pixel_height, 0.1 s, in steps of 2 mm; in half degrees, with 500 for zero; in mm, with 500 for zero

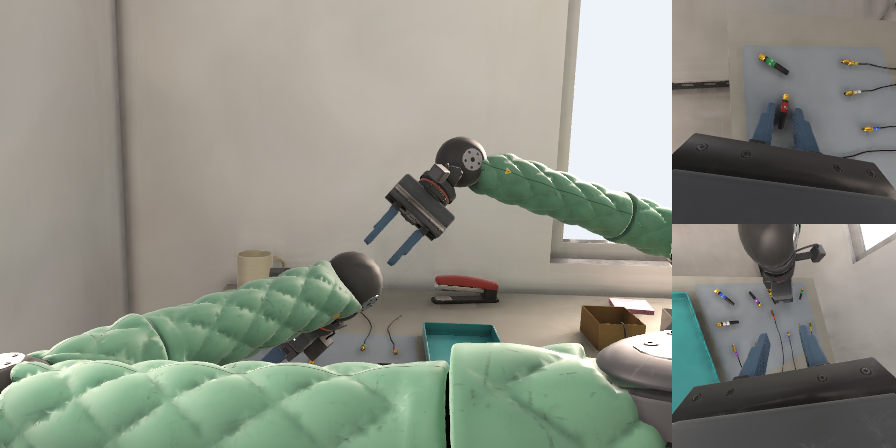R 81 234 1077, -66 67 -34, -74 -66 14, 42. L -105 404 977, -63 73 25, 37 0 93, 24. Camera 1202, 0 18 98, 100 -1 0

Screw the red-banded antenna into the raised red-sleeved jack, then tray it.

R382247484 L265366399500500500476
